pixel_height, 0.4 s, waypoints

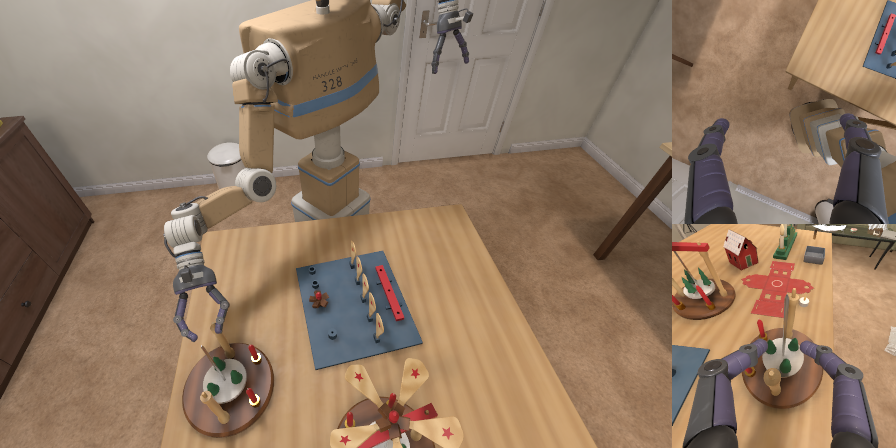R -317 719 376, 26 57 -78, -95 0 -31, 37, tips 0 -27 146, 0 27 147. L 360 461 1170, 17 94 -30, -83 -3 -56, 126, tips 0 75 146, 0 -74 147. Base. Camera 920, -2 71 70, 100 3 0

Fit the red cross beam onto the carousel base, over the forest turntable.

R204330201500501501499t500500500i500500500 L450063459500500500500 B500500500
